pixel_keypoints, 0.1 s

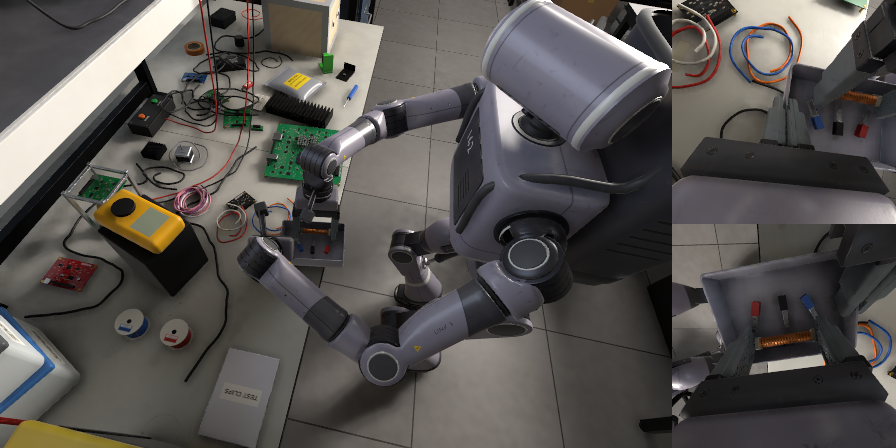R -51 21 844, -7 72 69, -100 -6 -4, 79. L -137 44 836, 3 -9 100, 100 4 -2, 6. Camera 1536, 7 -56 -82

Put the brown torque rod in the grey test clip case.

R480461517495517515461514515 L433537500448525500440525500
